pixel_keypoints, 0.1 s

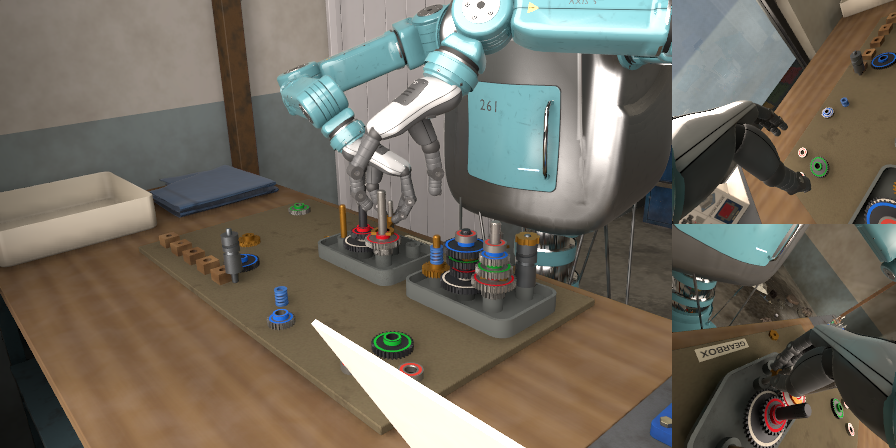R 93 -17 1001, 8 95 30, 89 6 -44, 6, tips 15 35 125, 24 54 125, 7 58 125. L 79 -40 721, 7 94 35, 95 -17 28, 79, tips 15 1 124, 24 -94 125, 6 -94 125. Base. Camera 1227, -6 -94 -34

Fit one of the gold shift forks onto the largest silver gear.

R549383501548486500558488502t502517494i498494498m499490495 L559303500t500500500i500500501m500500500 B500500500
